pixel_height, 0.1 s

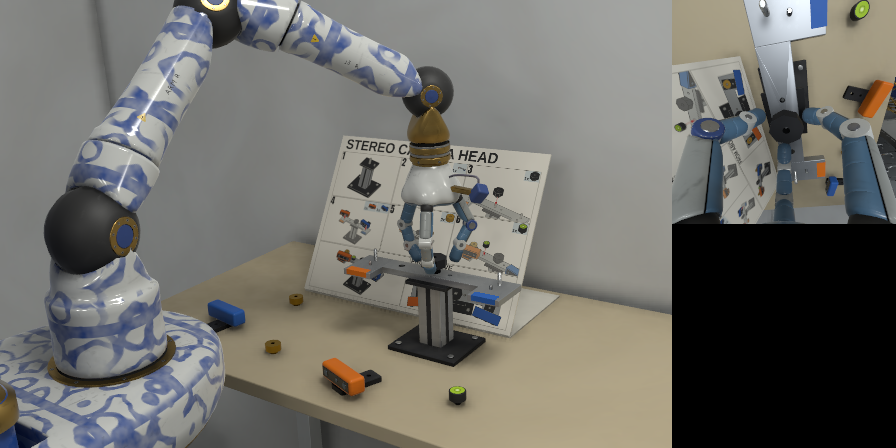R 119 454 1229, 1 100 1, -97 1 -23, 49, tips 0 -32 146, 28 16 147, -28 17 147. Base. Camera 603, -2 30 95, 100 7 0

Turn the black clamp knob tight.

R433256148500473500501t500500500i500500500m500500500
